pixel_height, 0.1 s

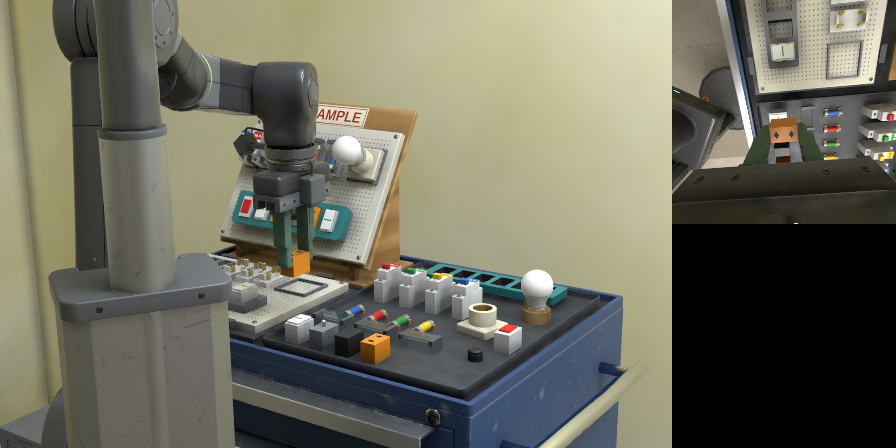R -65 426 1410, 1 100 0, 59 0 81, 35. Base. Camera 547, -1 26 96, 100 2 0

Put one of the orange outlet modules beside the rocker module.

R266244125500500501465 B500500500
